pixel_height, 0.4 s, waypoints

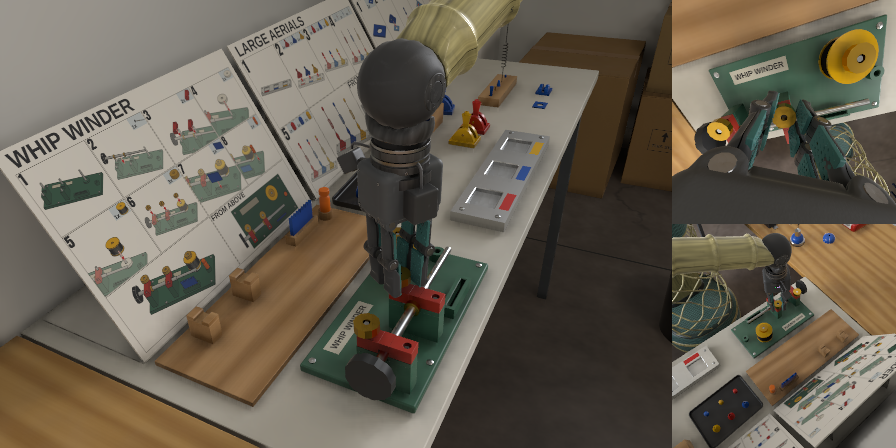R 53 434 559, 0 100 0, 87 1 50, 25. Camera 537, -3 55 84, 100 5 0

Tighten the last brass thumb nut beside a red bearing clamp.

R398269102500594500475
